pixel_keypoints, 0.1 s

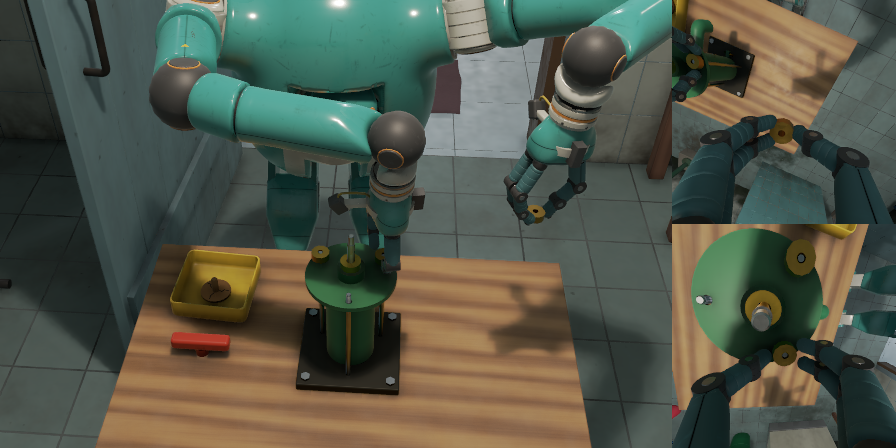R 71 42 1210, -2 62 78, -13 -78 61, 27, tips 0 -22 145, 12 22 146, -12 22 147. L 275 -20 1131, -13 76 64, 96 -8 28, 15, tips 0 16 145, 12 -16 145, -12 -16 145. Base. Camera 1049, -1 -74 -67

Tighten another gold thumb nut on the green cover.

R561458502559558502537522498t500498501i500501500m500501499 L726368500705475498693477502t500480491i500514495m500518492 B500500500
